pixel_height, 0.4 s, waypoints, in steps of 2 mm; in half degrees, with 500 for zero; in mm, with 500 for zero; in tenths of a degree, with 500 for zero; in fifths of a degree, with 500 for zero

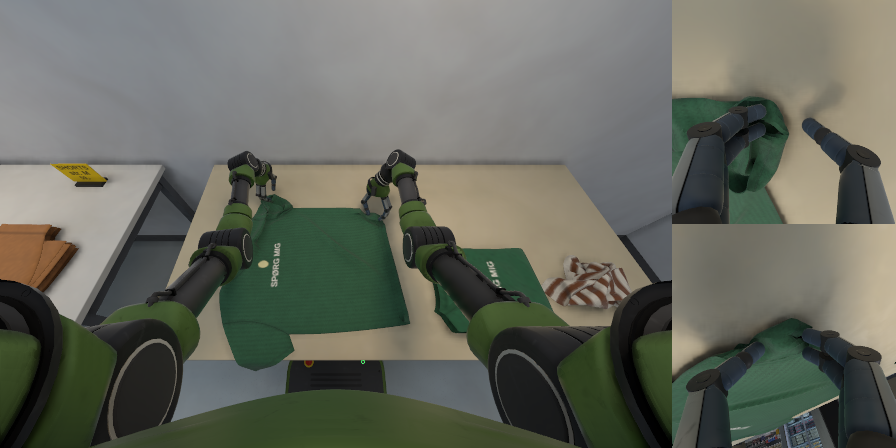R 158 778 540, -1 91 -40, 84 -21 -50, 41, tips 0 -30 146, 12 28 147, -12 28 147. L -283 780 653, 0 100 0, 35 0 94, 40, tips 0 29 145, 12 -28 147, -12 -28 147. Base. Head 0 57. Camera 1606, 0 84 54, 100 0 0

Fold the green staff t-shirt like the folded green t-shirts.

R378204432524500500499t500501500i500500500m500500500 L266186432512506500501t500501500i500499500m500500500 B500500500 E499500
